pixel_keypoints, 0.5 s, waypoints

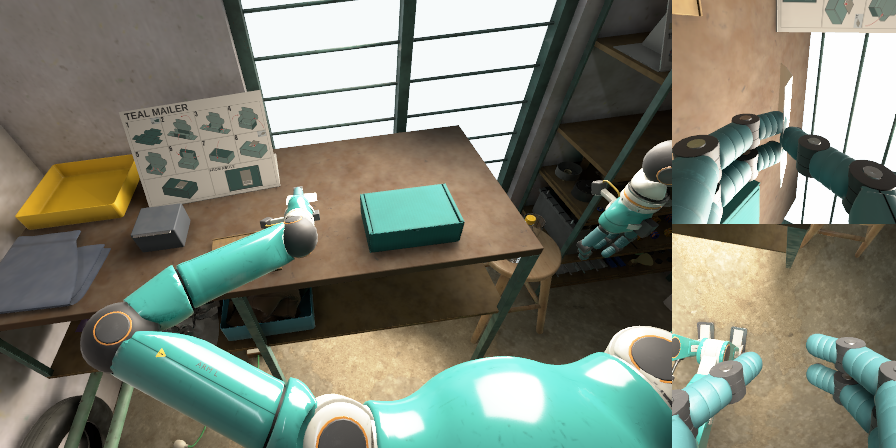R 534 55 725, 5 64 77, 94 -28 18, 30, tips 0 -24 145, 12 23 147, -12 23 147. L -84 -51 850, -7 -32 95, -11 -94 -32, 0, tips 0 6 145, 12 -6 147, -12 -7 146. Base. Camera 1562, -7 -69 -72

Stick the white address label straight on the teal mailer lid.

R790481500747543501764534499t500500500i500499499m500500499 L556468501545443501545455501t500488494i500510495m500509496 B500500500
